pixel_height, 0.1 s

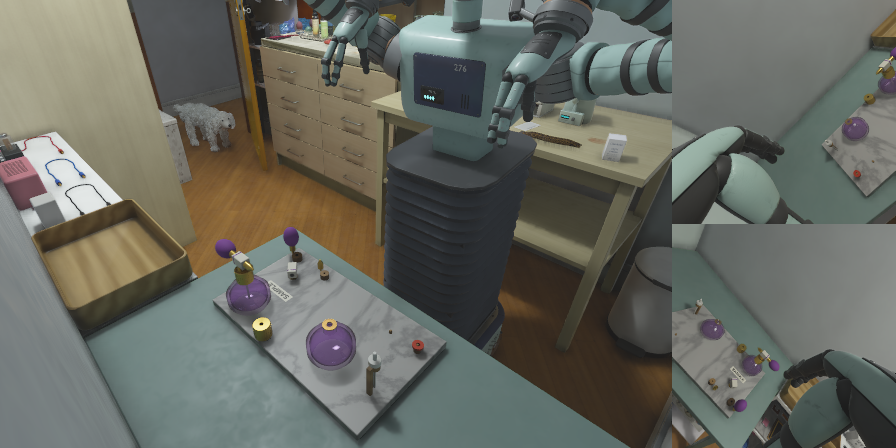R 17 210 812, 0 100 -1, -69 0 -73, 81, tips 13 -10 103, 18 89 104, 3 90 105. L 227 210 523, 0 100 -1, 69 1 73, 81, tips 13 10 103, 18 -89 104, 3 -90 105. Base. Camera 591, -2 57 82, 100 4 0

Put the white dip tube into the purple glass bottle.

R347076378501500500500 L511129377501500500500 B547510521
